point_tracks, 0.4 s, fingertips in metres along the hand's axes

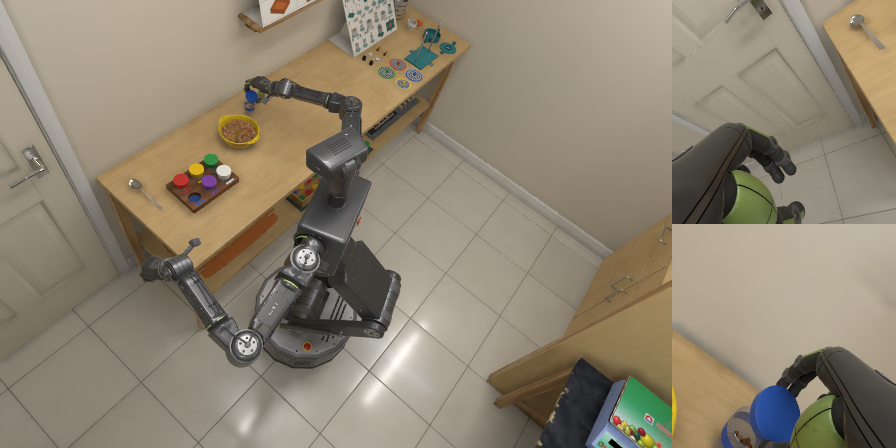R -380 -585 2020, -46 26 85, -66 -74 -13, 51, tips 15 13 124, 23 79 125, 6 79 125, -10 43 56, -22 42 51. L -564 168 1438, -17 52 83, 89 45 -10, 26, tips 15 -26 125, 24 -67 126, 6 -67 126, -10 -40 66, -21 -39 60. Base. Camera 1551, 18 -52 -83
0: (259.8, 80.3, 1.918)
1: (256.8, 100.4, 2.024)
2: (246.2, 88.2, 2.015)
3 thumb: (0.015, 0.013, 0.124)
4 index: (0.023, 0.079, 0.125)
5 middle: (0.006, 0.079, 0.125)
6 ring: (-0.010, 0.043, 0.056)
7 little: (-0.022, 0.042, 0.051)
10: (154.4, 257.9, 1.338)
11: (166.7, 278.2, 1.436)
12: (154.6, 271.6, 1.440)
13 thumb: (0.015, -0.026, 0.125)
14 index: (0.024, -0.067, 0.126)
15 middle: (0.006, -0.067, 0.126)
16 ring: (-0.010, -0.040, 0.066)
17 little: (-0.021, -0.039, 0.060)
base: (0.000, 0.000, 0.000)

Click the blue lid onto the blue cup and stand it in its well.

0: (258.2, 86.4, 1.940)
1: (254.2, 104.7, 2.046)
2: (245.9, 95.2, 2.039)
3 thumb: (0.017, 0.046, 0.116)
4 index: (0.021, 0.061, 0.122)
5 middle: (0.005, 0.063, 0.121)
6 ring: (-0.010, 0.043, 0.055)
7 little: (-0.021, 0.042, 0.051)
10: (154.3, 257.9, 1.338)
11: (166.7, 278.2, 1.436)
12: (154.6, 271.6, 1.440)
13 thumb: (0.015, -0.026, 0.124)
14 index: (0.024, -0.068, 0.126)
15 middle: (0.006, -0.068, 0.126)
